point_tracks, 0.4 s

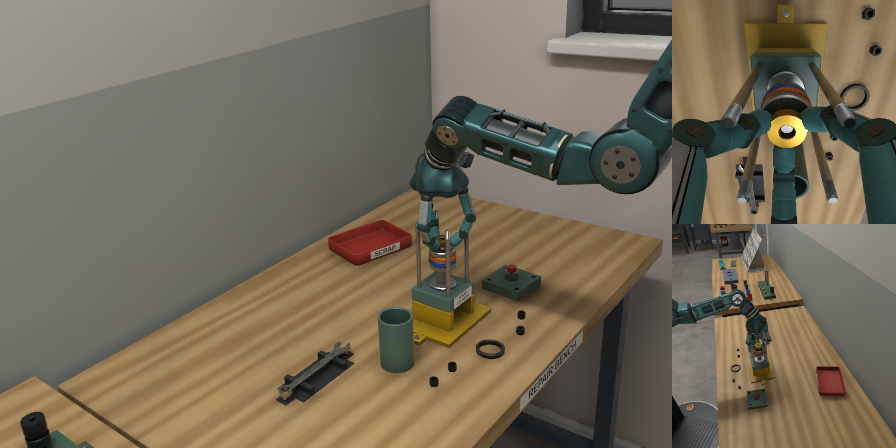R 186 25 1285, 8 91 41, 34 36 -87, 24, tips 0 -19 152, 21 12 152, -16 9 152. Base. Camera 729, -7 -91 -41
0: (438.1, 174.0, 1.236)
1: (433.7, 232.4, 1.304)
2: (445.1, 241.7, 1.266)
3: (0.000, -0.019, 0.152)
4: (0.021, 0.012, 0.152)
5: (-0.016, 0.009, 0.152)
base: (0.000, 0.000, 0.000)

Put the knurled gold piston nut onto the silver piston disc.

0: (439.1, 174.8, 1.235)
1: (434.2, 233.0, 1.304)
2: (446.5, 243.0, 1.263)
3: (0.000, -0.021, 0.152)
4: (0.022, 0.012, 0.152)
5: (-0.017, 0.010, 0.152)
